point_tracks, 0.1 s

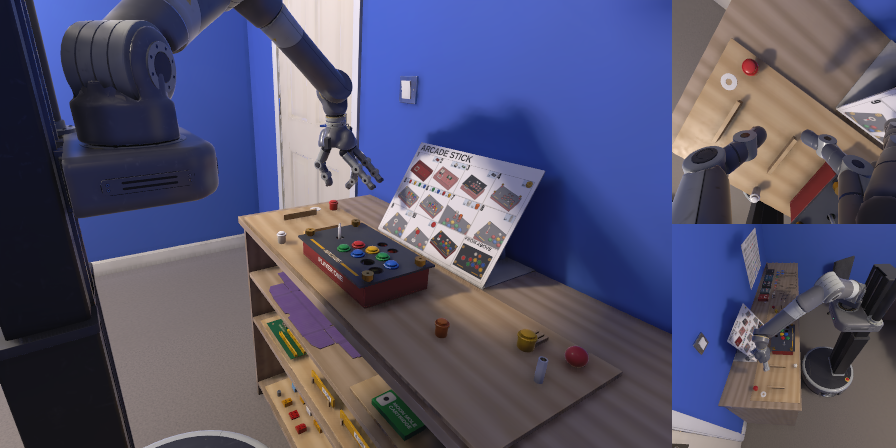R 9 -135 1253, 5 89 46, 88 17 -44, 46, tips 0 -36 176, 30 125 157, 0 33 178, -30 125 157. Base. Camera 477, 1 -93 -36
0: (336.0, 142.4, 1.198)
1: (328.7, 178.6, 1.267)
2: (347.2, 181.3, 1.239)
3: (0.000, -0.036, 0.176)
4: (0.030, 0.125, 0.157)
5: (0.000, 0.033, 0.178)
6: (-0.030, 0.125, 0.157)
base: (0.000, 0.000, 0.000)

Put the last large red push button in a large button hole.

0: (333.2, 144.3, 1.249)
1: (327.2, 178.7, 1.322)
2: (344.6, 181.4, 1.290)
5: (0.000, 0.034, 0.178)
6: (-0.030, 0.124, 0.157)
